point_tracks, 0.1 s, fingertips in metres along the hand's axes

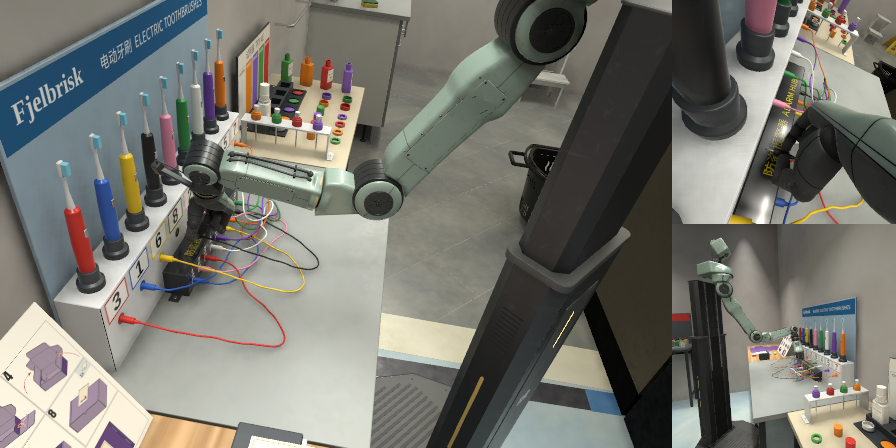R -323 35 1144, -36 86 37, 25 -29 92, 0, tips 23 41 128, 25 67 131, 8 54 76, -13 51 67. Base. Camera 844, 11 -79 -60
0: (210.4, 192.6, 1.100)
1: (194.4, 239.3, 1.135)
2: (198.8, 236.5, 1.154)
3 thumb: (0.023, 0.041, 0.128)
4 index: (0.025, 0.067, 0.131)
5 middle: (0.008, 0.054, 0.076)
6 ring: (-0.013, 0.051, 0.067)
base: (0.000, 0.000, 0.000)

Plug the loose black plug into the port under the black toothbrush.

0: (206.6, 191.8, 1.100)
1: (190.6, 238.5, 1.135)
2: (195.1, 235.8, 1.153)
3 thumb: (0.023, 0.046, 0.126)
4 index: (0.025, 0.062, 0.128)
5 middle: (0.008, 0.053, 0.076)
